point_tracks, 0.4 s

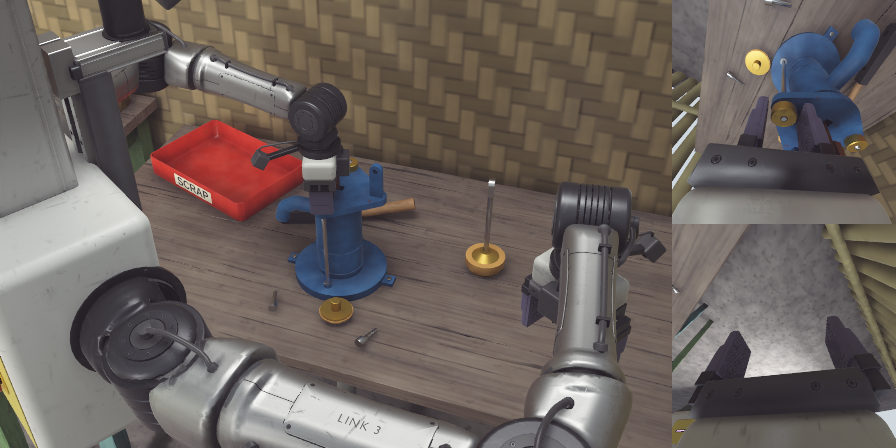R 273 130 993, 4 79 62, 61 47 -64, 94. L -23 -43 1461, 4 78 62, 5 -62 78, 37. Base. Camera 1083, -4 -79 -62
0: (582.7, 256.3, 0.919)
1: (531.7, 308.6, 1.030)
2: (608.1, 362.9, 0.956)
10: (318.4, 138.9, 1.387)
11: (322.7, 188.1, 1.484)
12: (320.7, 208.1, 1.439)
base: (0.000, 0.000, 0.000)

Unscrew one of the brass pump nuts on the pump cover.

0: (582.6, 256.6, 0.919)
1: (531.6, 308.8, 1.029)
2: (608.1, 363.1, 0.956)
10: (317.7, 138.7, 1.387)
11: (324.3, 191.5, 1.475)
12: (318.5, 204.6, 1.446)
